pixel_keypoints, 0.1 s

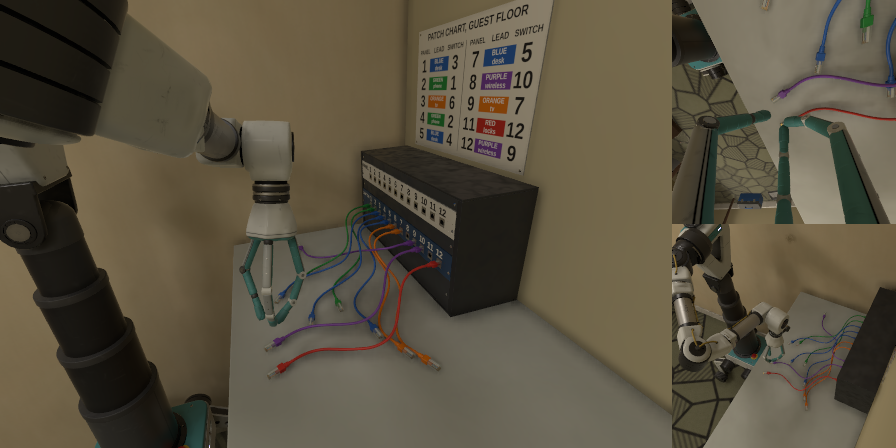R -107 163 556, -1 98 17, 87 10 -49, 16, tips 0 -29 200, 6 3 200, -6 3 200. Base. Camera 1262, -6 -92 -40

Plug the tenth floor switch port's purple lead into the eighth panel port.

R428547479422643486434653484t500500500i500500500m501500500 B500500500
